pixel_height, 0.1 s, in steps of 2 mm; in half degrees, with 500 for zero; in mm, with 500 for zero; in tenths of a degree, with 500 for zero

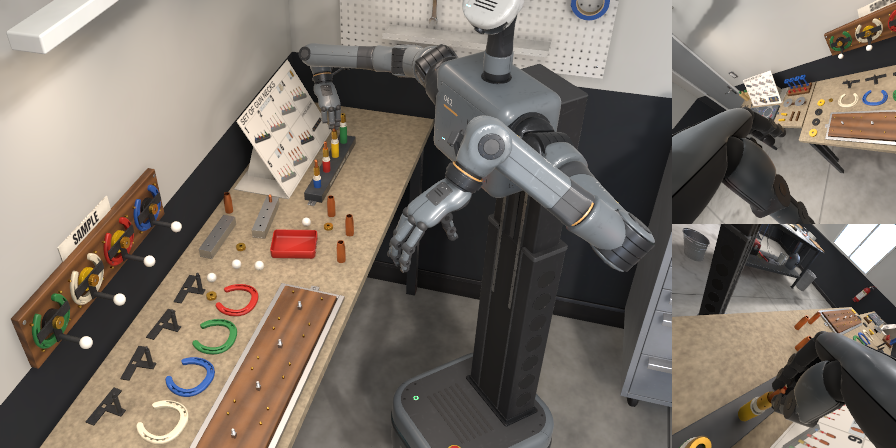R -49 1304 2149, 1 100 0, 20 0 -98, 0, tips 16 37 123, 24 56 126, 6 50 122, -13 40 64. L 130 888 1043, 0 100 0, 90 0 44, 96, tips 17 13 122, 29 -106 123, 6 -107 125, -18 -107 121. Base. Camera 2318, -2 63 78, 100 3 0

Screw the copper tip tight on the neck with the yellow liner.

R333123508500500500501t502513496i499489496m500498499r500500497 L424243715
